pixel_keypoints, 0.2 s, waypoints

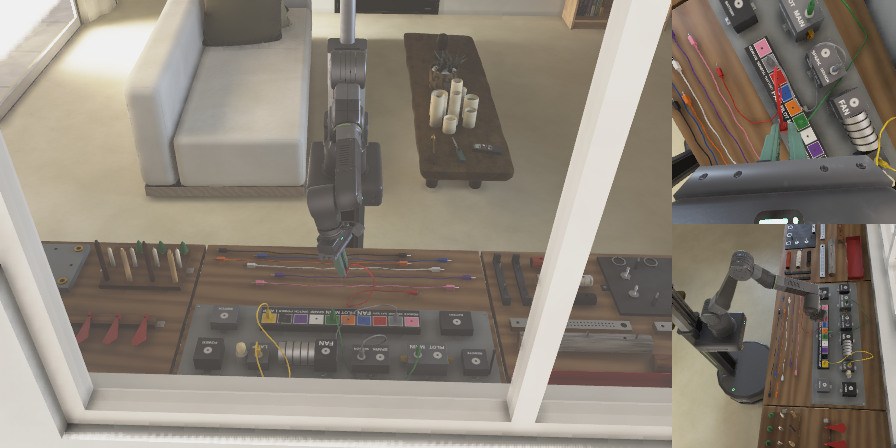R 20 124 1804, 24 82 52, -42 57 -71, 11. Base. Camera 1422, 0 -78 -63

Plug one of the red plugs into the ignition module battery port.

R508527507524577499522585503 B500500500
